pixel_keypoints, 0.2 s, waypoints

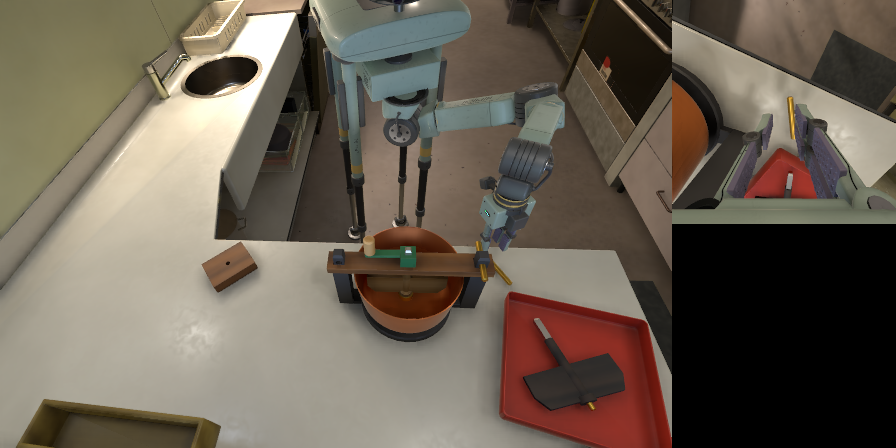R 362 42 800, 12 63 77, 95 -29 9, 28. Base. Camera 1672, -12 -63 -77

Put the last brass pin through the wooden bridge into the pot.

R667486539646539534663529537
